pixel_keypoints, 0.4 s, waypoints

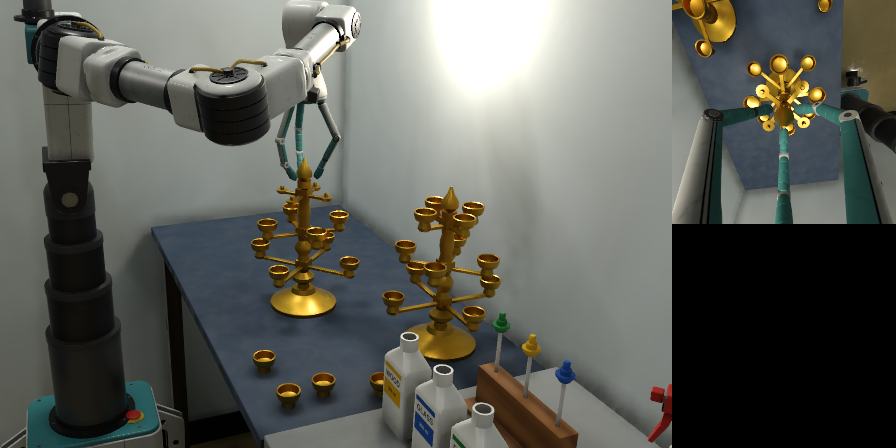R -64 -104 1478, -2 93 36, -96 -12 25, 39, tips 0 -26 199, 22 13 200, -22 13 200. Base. Camera 719, 2 -94 -35

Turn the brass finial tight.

R468333500477417517458425483t500500500i500500500m500500500 B500500500
